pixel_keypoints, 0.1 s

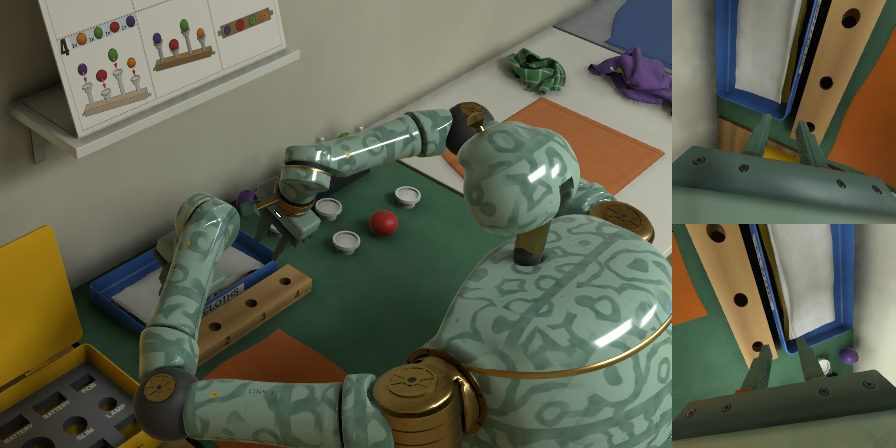R -115 35 1709, -33 59 74, -67 -70 25, 35. L -257 122 1576, -35 59 73, 67 70 -25, 35. Base. Camera 1172, 7 -79 -60

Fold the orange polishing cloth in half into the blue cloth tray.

R462475481457561479432525482 L365560480363648478339609481 B500500500
